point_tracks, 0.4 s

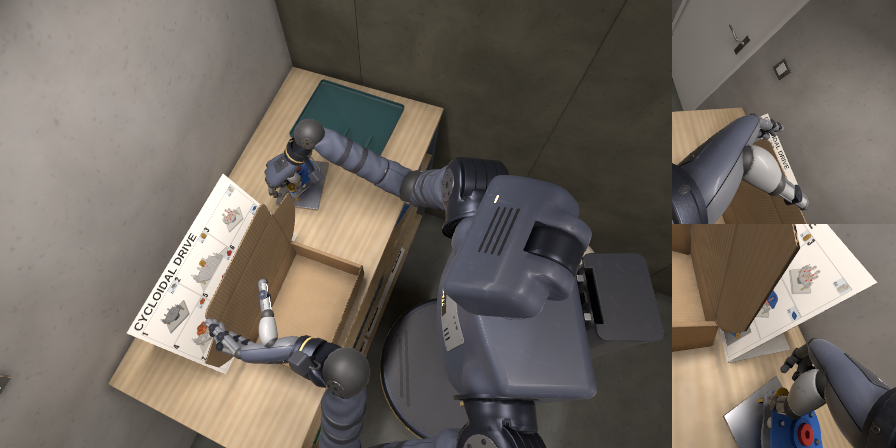R -136 -89 1251, 11 39 91, -94 34 -3, 24, tips 17 18 125, 15 70 125, 6 43 75, -10 40 66, -21 39 59. L -169 141 781, -50 -74 44, 79 -61 -13, 96, tips 15 12 123, 21 -106 124, 4 -106 125, -13 -107 122, -28 -104 102. Base. Camera 1198, -11 -39 -91
0: (275.9, 168.8, 1.141)
1: (293.4, 188.0, 1.251)
2: (278.4, 193.3, 1.250)
3: (0.017, 0.018, 0.125)
4: (0.015, 0.070, 0.125)
5: (0.006, 0.043, 0.075)
6: (-0.010, 0.040, 0.066)
7: (-0.021, 0.039, 0.059)
10: (267.1, 366.5, 0.728)
11: (262.4, 285.2, 0.773)
12: (211.4, 324.4, 0.788)
13: (0.015, 0.012, 0.123)
14: (0.021, -0.106, 0.124)
15: (0.004, -0.106, 0.125)
16: (-0.013, -0.107, 0.122)
17: (-0.028, -0.104, 0.102)
base: (0.000, 0.000, 0.000)

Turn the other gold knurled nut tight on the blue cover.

0: (281.0, 166.8, 1.142)
1: (296.7, 186.7, 1.252)
2: (284.3, 191.1, 1.251)
3: (0.015, 0.025, 0.124)
10: (266.7, 366.4, 0.728)
11: (262.1, 285.1, 0.774)
12: (211.2, 324.3, 0.788)
base: (0.000, 0.000, 0.001)
